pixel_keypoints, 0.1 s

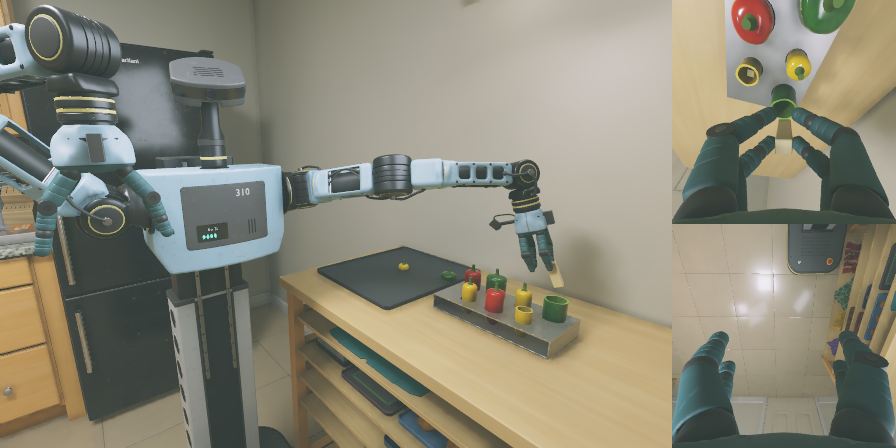R -294 11 449, 1 97 23, 80 -15 58, 112, tips 19 -66 131, 19 66 131, -19 66 131, -19 -66 131. L 496 95 843, 26 96 4, 59 -20 78, 14, tips 18 15 131, 19 -15 131, -19 -16 131, -19 16 131. Base. Camera 1330, -1 -97 -23

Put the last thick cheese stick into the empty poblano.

R257368499 L685496510697563516694570510t500500500i500500500m500514495r500487495
